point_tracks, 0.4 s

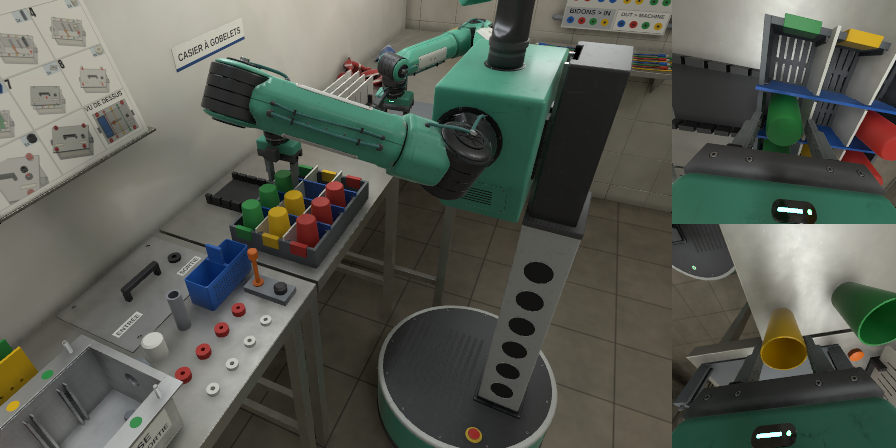R 194 -322 1512, 13 66 74, -90 -24 37, 58. L -144 -124 1274, 5 79 61, 90 23 -37, 64. Base. Camera 1618, -4 -79 -61
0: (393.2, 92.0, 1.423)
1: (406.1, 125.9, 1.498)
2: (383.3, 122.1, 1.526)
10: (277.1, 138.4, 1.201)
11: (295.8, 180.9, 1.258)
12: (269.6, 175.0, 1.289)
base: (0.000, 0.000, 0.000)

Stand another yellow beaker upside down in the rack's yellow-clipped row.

0: (393.3, 87.2, 1.413)
1: (404.7, 121.3, 1.490)
2: (384.7, 117.9, 1.515)
10: (276.6, 133.8, 1.192)
11: (295.4, 176.8, 1.250)
12: (269.0, 170.9, 1.281)
